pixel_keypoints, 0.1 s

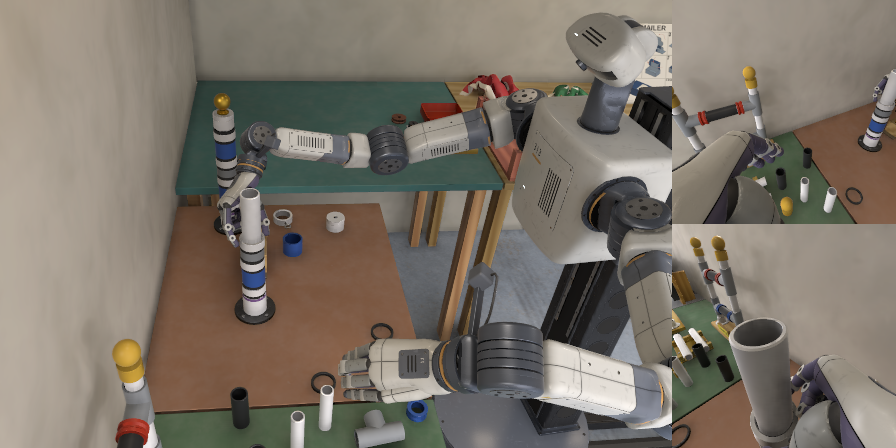R -186 25 1264, 34 94 7, -80 32 -50, 38, tips 15 11 125, 15 83 125, 6 44 74, -10 41 65, -22 40 58. L 75 197 817, -5 35 94, 100 5 3, 96, tips 15 12 123, 21 -106 124, 4 -106 125, -13 -107 122, -28 -104 102. Camera 1015, 5 -79 -61

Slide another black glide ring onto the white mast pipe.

R392422495423493498397507495t500498500i500502500m500500500r500499501l501499501
